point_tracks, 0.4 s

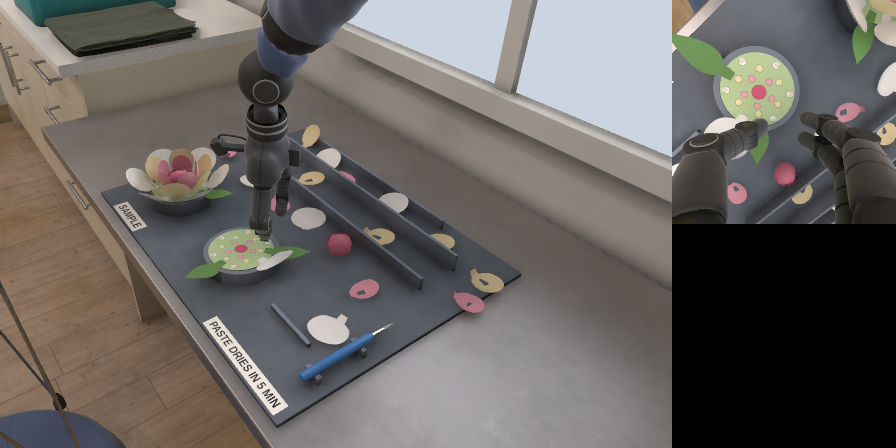R -114 -11 936, -7 71 70, 11 -69 72, 39, tips 0 -32 176, 15 30 178, -15 30 178. Base. Camera 634, 3 -80 -60
0: (266.8, 160.3, 0.852)
1: (264.3, 228.4, 0.915)
2: (271.3, 204.6, 0.957)
3: (0.000, -0.032, 0.176)
4: (0.015, 0.030, 0.178)
5: (-0.015, 0.030, 0.178)
base: (0.000, 0.000, 0.000)

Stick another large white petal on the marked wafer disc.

0: (295.1, 144.3, 0.912)
1: (295.8, 209.0, 0.979)
2: (289.4, 181.1, 1.024)
3: (0.000, -0.037, 0.176)
4: (0.015, 0.036, 0.178)
5: (-0.015, 0.036, 0.178)
